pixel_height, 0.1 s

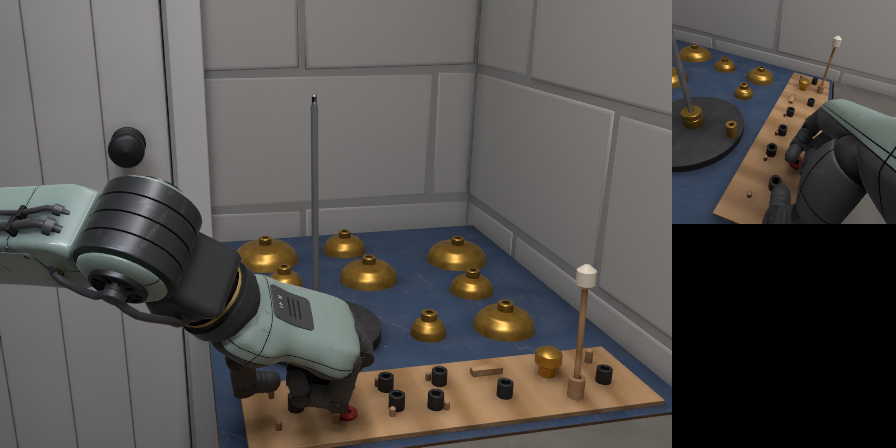R -35 366 597, -8 91 42, 98 0 19, 18, tips 22 30 129, 23 82 131, 8 52 89, -13 48 79. Base. Camera 400, 0 32 95, 100 0 0

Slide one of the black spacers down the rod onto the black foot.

R296396020500500500494t501504500i501496500m500500499r500500500 B500500500
